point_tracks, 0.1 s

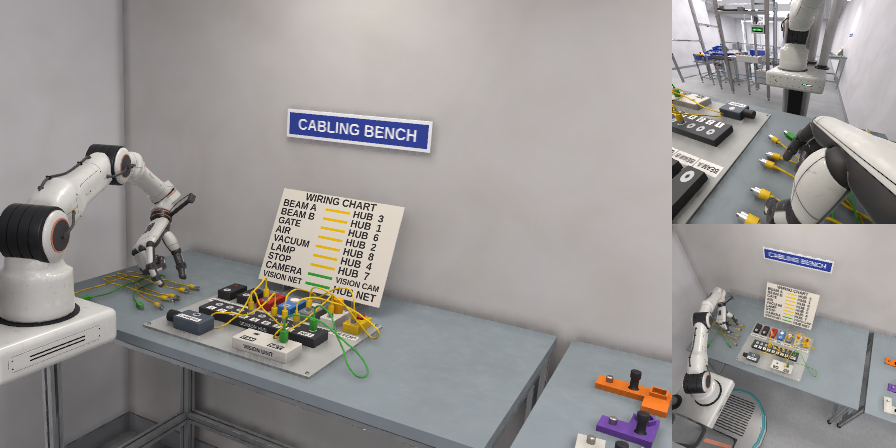R -492 160 1956, 40 92 -4, -47 16 -87, 45, tips 22 20 175, 21 112 176, 9 62 105, -14 58 94, -30 56 85. Base. Camera 671, 6 -97 -22
0: (154.4, 239.6, 1.961)
1: (177.5, 274.0, 1.984)
2: (162.4, 279.1, 1.927)
3: (0.022, 0.020, 0.175)
4: (0.021, 0.112, 0.176)
5: (0.009, 0.062, 0.105)
6: (-0.014, 0.058, 0.094)
7: (-0.030, 0.056, 0.085)
base: (0.000, 0.000, 0.000)

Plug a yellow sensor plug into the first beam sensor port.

0: (155.4, 240.8, 1.960)
1: (178.4, 275.2, 1.983)
2: (163.1, 280.4, 1.926)
6: (-0.014, 0.058, 0.093)
